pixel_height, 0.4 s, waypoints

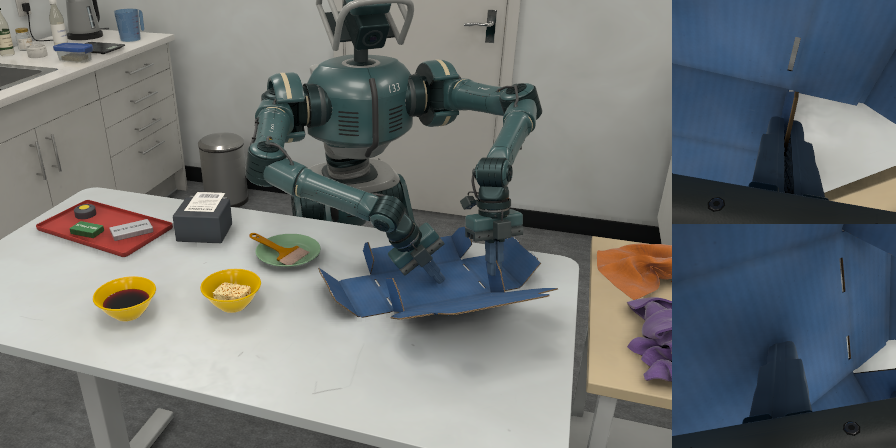R 216 795 1269, 57 82 10, 78 -58 23, 0. L 326 746 1218, 5 97 -23, 96 1 27, 3. Base. Camera 811, -1 46 89, 100 2 0

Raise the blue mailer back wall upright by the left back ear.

R436283000500501503500 L484263053506502501497 B500500500
